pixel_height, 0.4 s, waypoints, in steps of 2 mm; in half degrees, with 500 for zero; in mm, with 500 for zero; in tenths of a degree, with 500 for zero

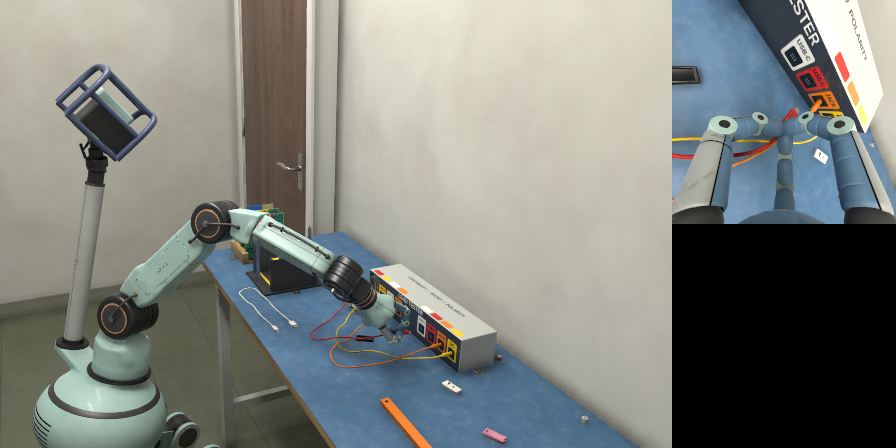R 180 795 1405, 60 75 30, 68 -28 -68, 1, tips 0 -9 132, 7 3 133, -7 6 133. Base. Camera 1669, 1 34 94, 100 -2 0

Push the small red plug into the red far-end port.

R414339421501500497511t500516487i478488478m521486479 B500500500
